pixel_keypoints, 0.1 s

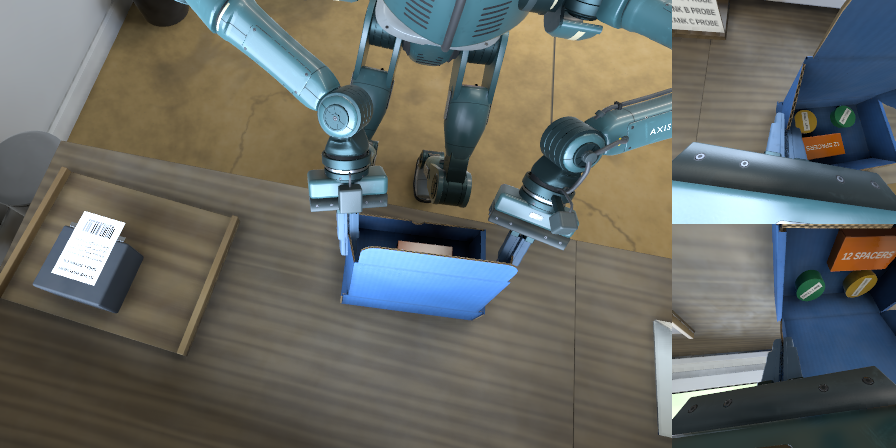R 19 33 718, 3 88 47, 99 -7 8, 2. L 257 68 715, -26 83 49, -91 -38 15, 2. Base. Camera 828, 2 -36 -93

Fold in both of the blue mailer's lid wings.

R524421505511529502522530500 L687459508654559503664564506 B500500500
